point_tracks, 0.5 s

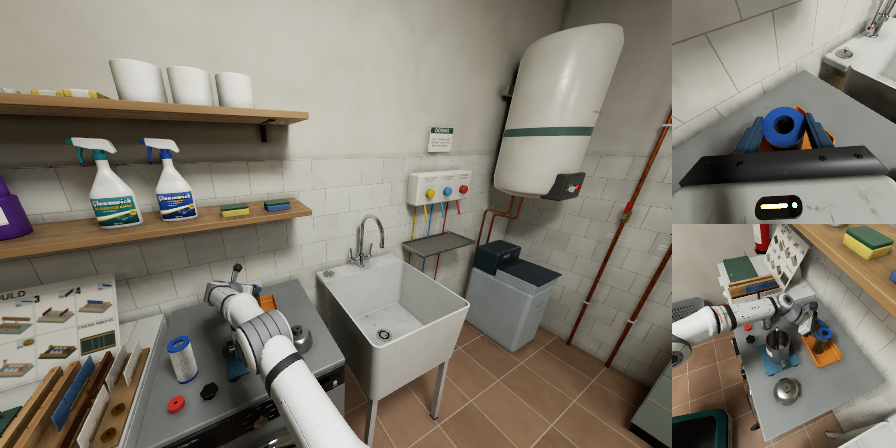R -360 277 957, 15 22 96, 98 6 -17, 57. Camera 721, 0 -94 -33
0: (234.3, 289.9, 0.842)
1: (242.5, 287.0, 0.964)
2: (259.1, 288.9, 0.951)

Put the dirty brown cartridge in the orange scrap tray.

0: (234.3, 289.9, 0.842)
1: (240.8, 287.1, 0.965)
2: (260.7, 289.3, 0.949)
